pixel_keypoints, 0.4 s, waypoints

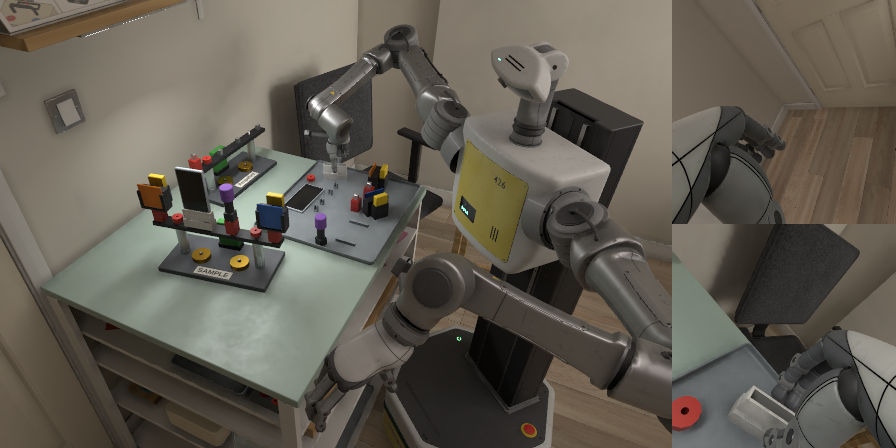R -3 -196 1601, 0 79 61, 11 -60 79, 29, tips 15 29 134, 25 73 136, 7 73 135, -11 43 71. L 26 254 718, 0 79 61, 93 -23 30, 104, tips 9 10 133, 25 -112 135, 6 -113 135, -11 -113 131. Base. Camera 872, 0 -79 -61

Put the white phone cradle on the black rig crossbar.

R498362500497415503499407497t501506500i500491500m500494500r500500500 L518675500 B500500500
